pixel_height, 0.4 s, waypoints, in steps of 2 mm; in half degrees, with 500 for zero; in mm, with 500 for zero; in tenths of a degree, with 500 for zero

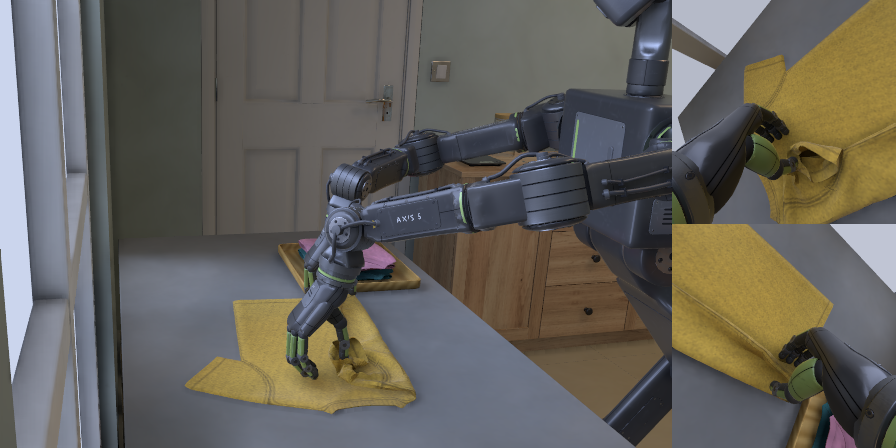R 28 519 1350, 40 92 6, -90 40 -16, 38, tips 15 20 125, 21 74 126, 4 74 125, -13 74 122, -28 76 109. L 8 518 1063, 36 93 8, 92 -37 16, 38, tips 15 -20 125, 21 -74 126, 4 -74 125, -13 -74 121, -27 -75 110. Base. Camera 1331, 1 27 96, 100 -4 0

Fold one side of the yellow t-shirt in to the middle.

R297290409492501543500t500500500i500500500m500499500r500500500l500500500 L278354409493499539499t500500500i501499500m500500500r500500500l500500500
